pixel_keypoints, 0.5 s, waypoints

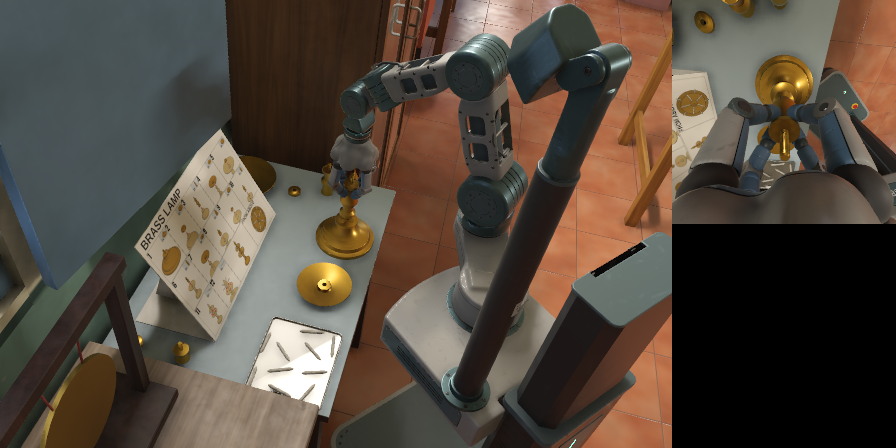R 35 -85 1538, -7 70 71, 58 61 -54, 18, tips 0 -19 157, 19 0 157, 0 18 157, -18 0 156. Base. Camera 1217, 7 -69 -72

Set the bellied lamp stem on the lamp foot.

R518389501511443498516451504t500524486i465500476m500466476r532500477 B501500500
